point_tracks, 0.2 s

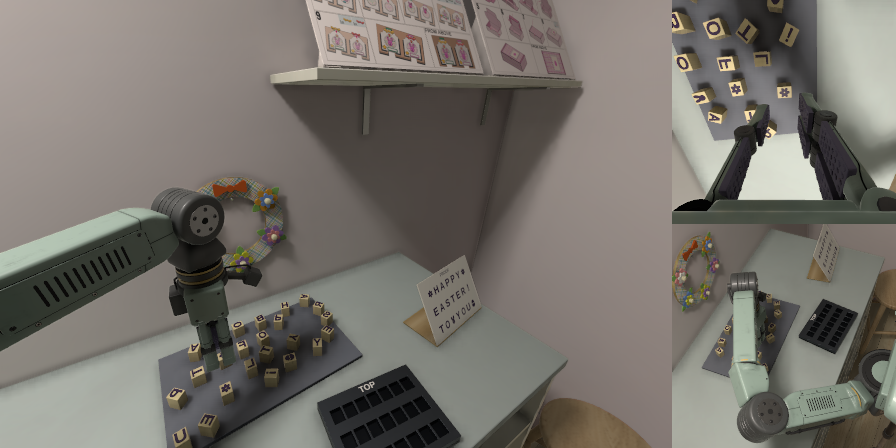R -201 212 485, -1 91 41, 45 37 -81, 31. Base. Camera 531, 0 -91 -41
0: (204.7, 289.8, 0.436)
1: (216.0, 336.6, 0.506)
2: (219.3, 358.4, 0.464)
base: (0.000, 0.000, 0.000)

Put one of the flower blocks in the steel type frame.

0: (207.8, 312.7, 0.452)
1: (217.7, 354.9, 0.522)
2: (222.8, 376.9, 0.482)
